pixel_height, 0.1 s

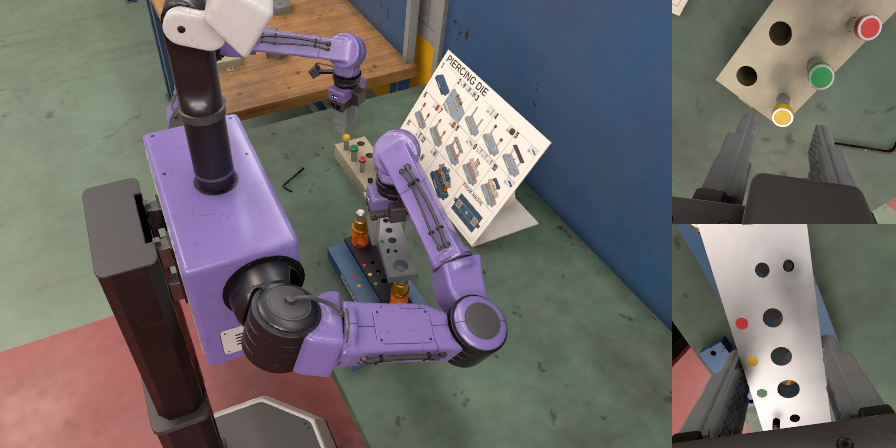R 102 890 842, 0 100 0, 99 0 17, 56. L 21 949 1292, 0 100 0, -60 0 -80, 44. Base. Camera 1077, 0 71 70, 100 1 0

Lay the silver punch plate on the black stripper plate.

R383231192500474499490 L345123129500500500500 B500500500
